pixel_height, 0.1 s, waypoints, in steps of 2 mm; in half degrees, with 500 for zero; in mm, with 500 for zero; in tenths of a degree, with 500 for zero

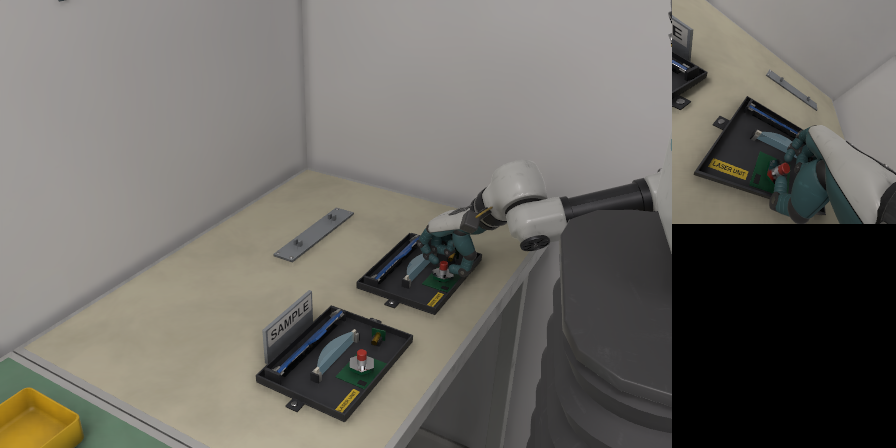R 182 656 1019, -3 100 3, -74 -5 68, 12, tips 17 28 106, 18 65 108, 6 44 67, -10 40 59, -22 40 54. Base. Camera 1477, -1 48 88, 100 1 0

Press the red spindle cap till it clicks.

R443264415499499500501t500500500i500501500m500500507r500500505l501499504 B500500500
